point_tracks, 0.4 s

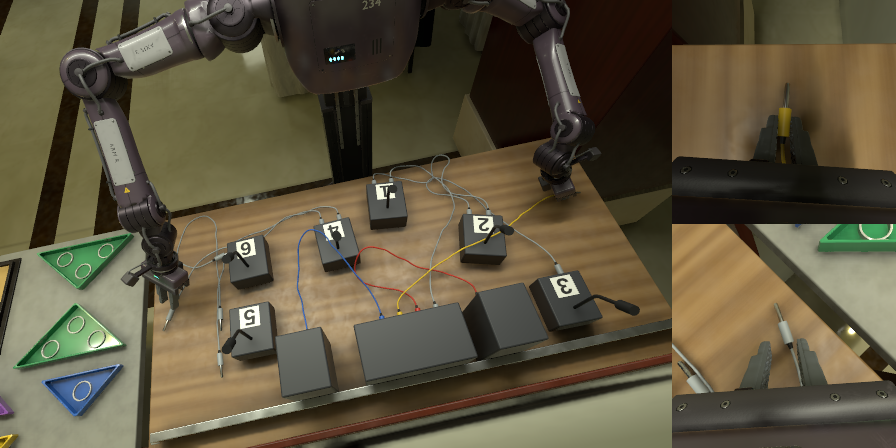R -438 202 982, -16 80 57, -88 -38 29, 28. L 649 -89 1070, 58 34 74, 8 88 -47, 13. Base. Camera 976, -9 -46 -88
0: (163.0, 266.3, 0.913)
1: (174.9, 304.1, 0.975)
2: (161.2, 296.2, 0.989)
10: (556.3, 173.2, 0.981)
11: (564.3, 196.6, 1.062)
12: (560.1, 187.0, 1.078)
base: (0.000, 0.000, 0.000)

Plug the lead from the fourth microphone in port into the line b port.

0: (158.0, 273.2, 0.935)
1: (173.9, 308.9, 0.997)
2: (161.7, 305.9, 1.004)
10: (556.3, 173.2, 0.982)
11: (563.8, 195.9, 1.064)
12: (560.4, 187.9, 1.077)
